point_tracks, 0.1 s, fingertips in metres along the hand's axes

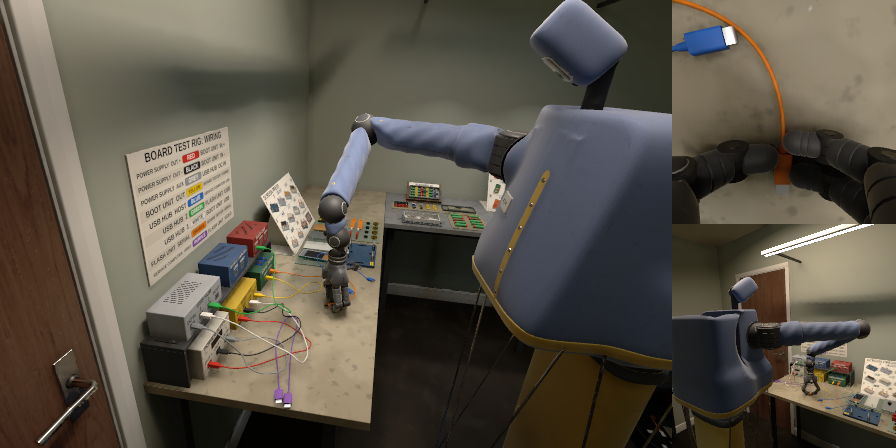R -6 286 1227, -5 92 38, 40 37 -84, 5, tips 0 -16 158, 15 8 159, -15 15 159. Base. Camera 739, 5 -92 -38
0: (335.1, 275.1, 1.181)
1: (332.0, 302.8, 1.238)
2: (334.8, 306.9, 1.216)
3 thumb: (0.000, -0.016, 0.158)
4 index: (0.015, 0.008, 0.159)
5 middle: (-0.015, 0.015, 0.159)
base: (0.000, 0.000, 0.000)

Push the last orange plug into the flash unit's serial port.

0: (335.2, 274.9, 1.181)
1: (332.4, 303.0, 1.236)
2: (334.6, 306.3, 1.219)
3 thumb: (0.000, 0.001, 0.148)
4 index: (0.015, -0.004, 0.152)
5 middle: (-0.015, 0.003, 0.153)
